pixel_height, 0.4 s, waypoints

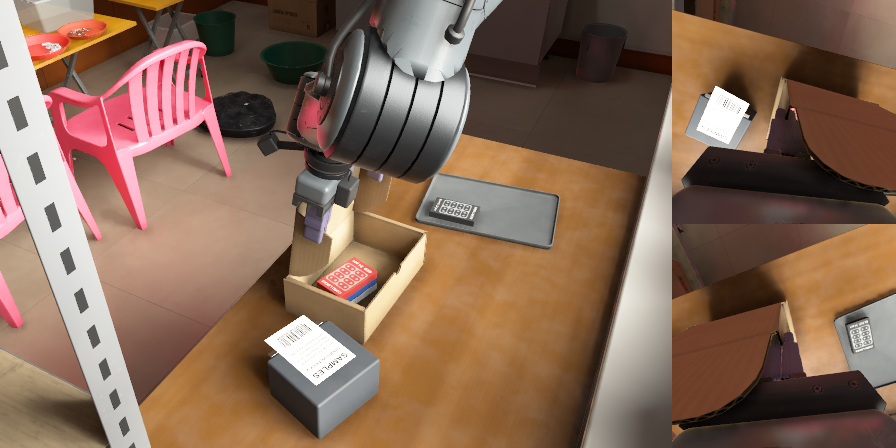R 69 579 932, -15 98 9, 57 1 82, 5. L -35 577 756, -16 98 9, 44 -1 90, 2. Base. Camera 761, 0 60 80, 100 1 0

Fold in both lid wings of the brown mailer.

R393184161517501529495 L333248161517499528498 B500500500
